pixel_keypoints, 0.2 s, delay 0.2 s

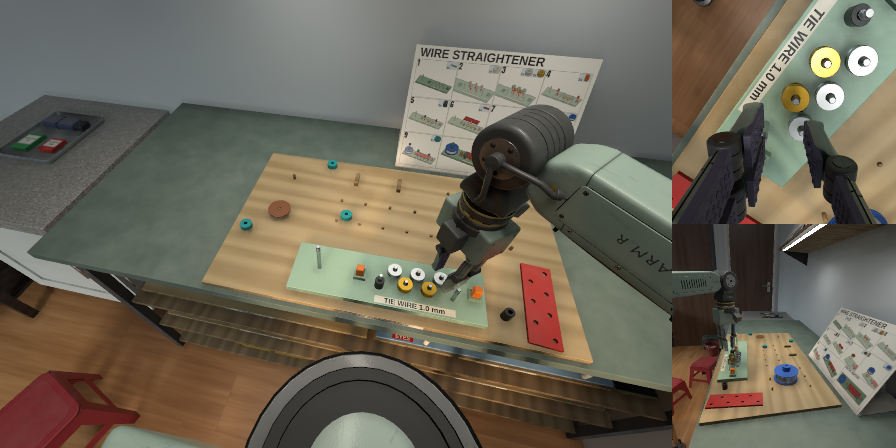R 184 77 493, -1 63 78, -43 -70 57, 28. Base. Camera 1315, 0 -63 -77

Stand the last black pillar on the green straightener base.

R704531495675612496654576496 B500500500
